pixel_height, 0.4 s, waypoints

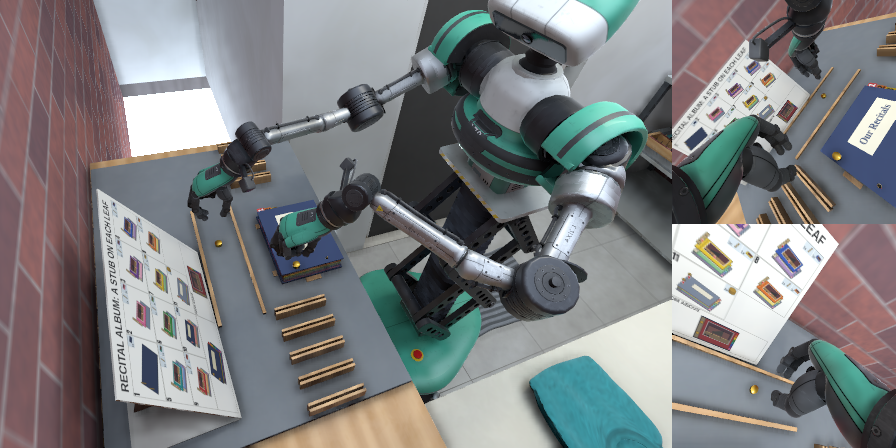R -210 742 674, 2 100 2, -98 2 -18, 26, tips 15 26 124, 23 68 125, 6 67 125, -10 41 66, -22 39 60. L -8 683 532, 0 100 -1, 100 0 -1, 22, tips 15 -28 124, 23 -65 126, 7 -66 125, -10 -40 66, -22 -39 60. Base. Camera 868, 8 74 67, 99 -11 0

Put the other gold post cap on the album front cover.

R214229069498507502500t500500500r500500499l500500499 L296250188500500500500t500501500m500500500l500500500 B500500500
